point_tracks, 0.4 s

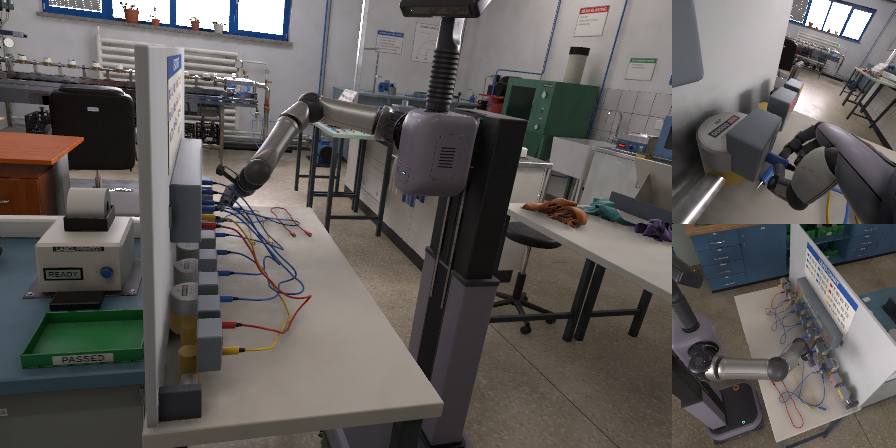R -346 -42 1369, -61 78 16, -19 -34 92, 1, tips 13 28 90, 15 47 92, 6 37 53, -9 36 47. Base. Camera 1352, 10 -94 -32
0: (240.5, 176.2, 1.350)
1: (216.8, 209.8, 1.359)
2: (217.1, 207.6, 1.378)
3: (0.013, 0.028, 0.090)
4: (0.015, 0.047, 0.092)
5: (0.006, 0.037, 0.053)
6: (-0.009, 0.036, 0.047)
base: (0.000, 0.000, 0.000)

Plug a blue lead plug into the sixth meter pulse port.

0: (242.2, 173.0, 1.348)
1: (218.3, 207.2, 1.352)
2: (218.7, 203.9, 1.382)
3: (0.013, 0.019, 0.090)
4: (0.014, 0.058, 0.091)
5: (0.006, 0.036, 0.055)
6: (-0.009, 0.035, 0.049)
